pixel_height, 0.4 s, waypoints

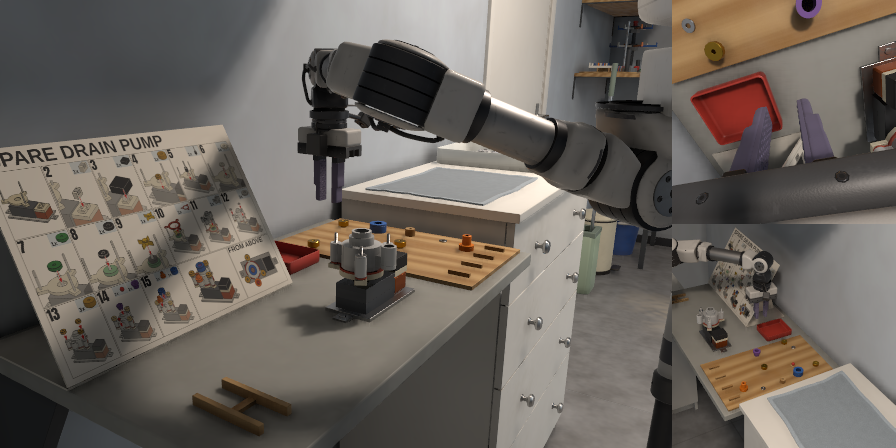R -12 225 1060, 0 100 -1, 79 0 -61, 25. Base. Camera 363, 0 26 97, 100 -1 0

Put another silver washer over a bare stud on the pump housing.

R317201100501522501500
